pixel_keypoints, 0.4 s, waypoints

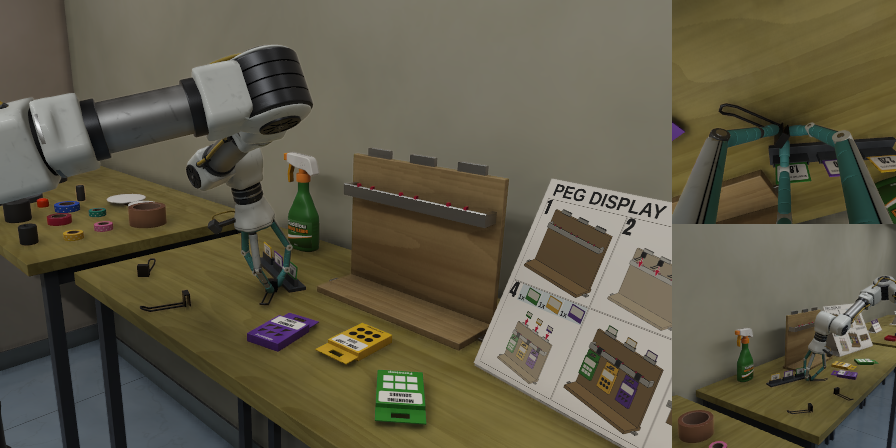R -138 130 1249, 17 89 43, 9 -45 89, 13, tips 0 -15 199, 10 6 199, -10 7 199. Base. Camera 485, 1 -96 -27

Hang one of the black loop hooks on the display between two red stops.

R433469471446551475448543466t500504499i498496499m501495499 B500500500
